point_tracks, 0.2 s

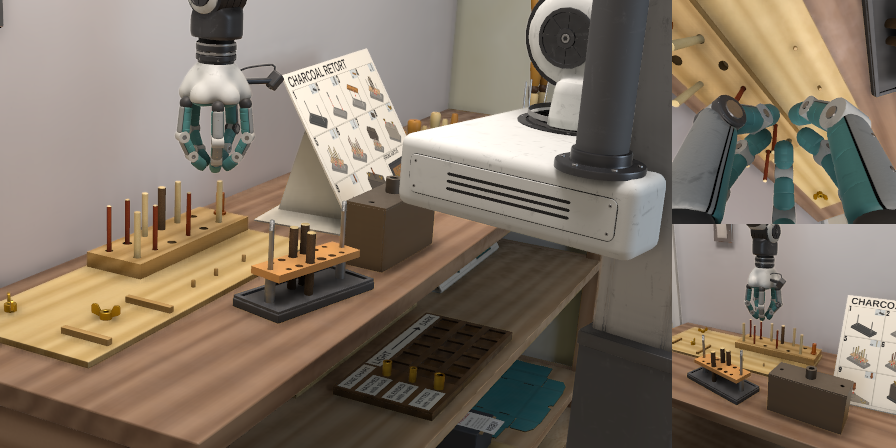R -185 -97 1694, -5 96 29, -43 24 -87, 24, tips 0 -20 147, 19 -6 147, 12 16 147, -12 16 147, -19 -6 147. Base. Camera 580, 6 -96 -29
0: (214.6, 79.9, 1.659)
1: (220.5, 155.9, 1.713)
2: (205.3, 161.5, 1.675)
3: (0.000, -0.020, 0.147)
4: (0.019, -0.006, 0.147)
5: (0.012, 0.016, 0.147)
6: (-0.012, 0.016, 0.147)
7: (-0.019, -0.006, 0.147)
base: (0.000, 0.000, 0.000)

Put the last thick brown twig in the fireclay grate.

0: (190.3, 71.9, 1.690)
1: (197.9, 147.1, 1.743)
2: (179.4, 151.7, 1.707)
7: (-0.019, -0.007, 0.147)
